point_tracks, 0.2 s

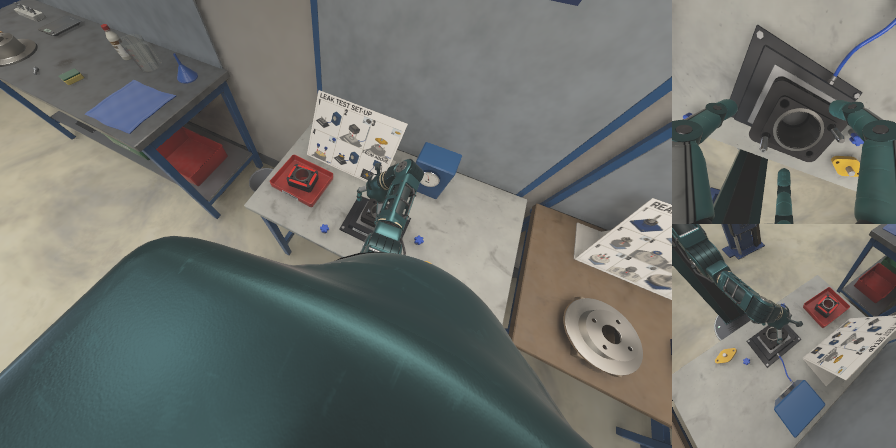R 154 -72 869, 2 45 89, 87 43 -24, 120, tips 0 -68 153, 58 33 152, -61 35 153. Base. Camera 903, 0 -43 -90
0: (379.3, 186.1, 0.761)
1: (358.4, 197.2, 0.885)
2: (391.4, 212.1, 0.852)
3: (0.000, -0.068, 0.153)
4: (0.058, 0.033, 0.152)
5: (-0.061, 0.035, 0.153)
base: (0.000, 0.000, 0.000)

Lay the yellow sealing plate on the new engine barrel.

0: (386.8, 185.9, 0.728)
1: (366.5, 197.9, 0.850)
2: (395.6, 212.6, 0.819)
3: (0.000, -0.060, 0.153)
4: (0.048, 0.027, 0.152)
5: (-0.051, 0.029, 0.153)
